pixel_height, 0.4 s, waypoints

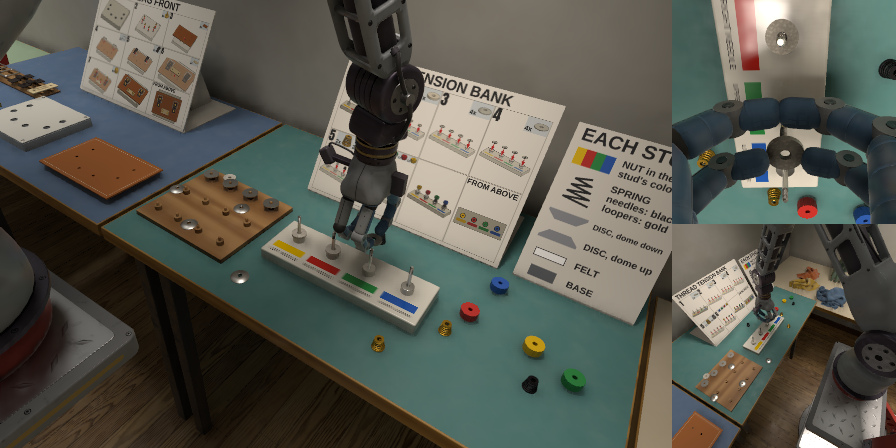R 73 479 578, -1 100 0, 54 1 84, 0, tips 18 -8 130, 18 4 130, -18 19 130, -18 -18 130. Base. Camera 575, 4 62 79, 100 -6 0

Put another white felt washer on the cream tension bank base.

R362243082t500502498i500495497m500496498r500505498
